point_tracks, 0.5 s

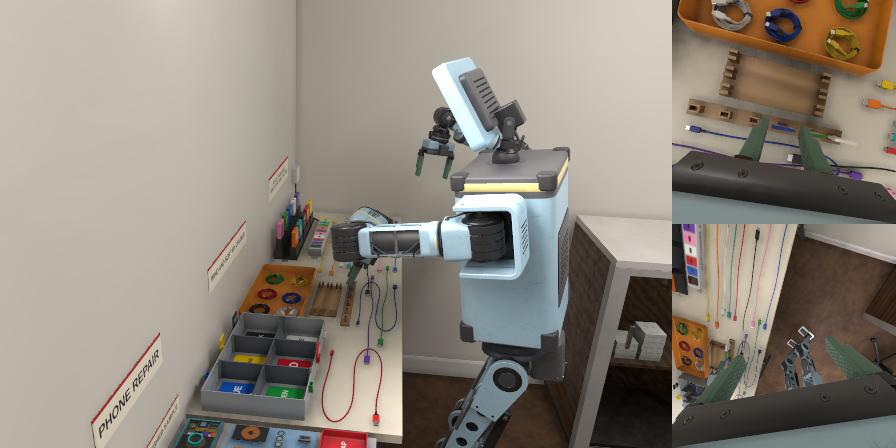R 351 -182 2008, -18 95 26, 90 5 43, 110. L 48 175 1780, -41 84 36, 11 -35 93, 42. Base. Camera 872, 3 -93 -35
0: (438.4, 140.7, 1.977)
1: (416.1, 171.5, 1.980)
2: (445.5, 174.6, 2.036)
10: (365.7, 246.5, 1.737)
11: (350.7, 272.9, 1.809)
12: (349.1, 281.3, 1.751)
base: (0.000, 0.000, 0.000)

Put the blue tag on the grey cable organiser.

10: (365.3, 255.7, 1.748)
11: (350.4, 281.6, 1.819)
12: (348.8, 290.2, 1.762)
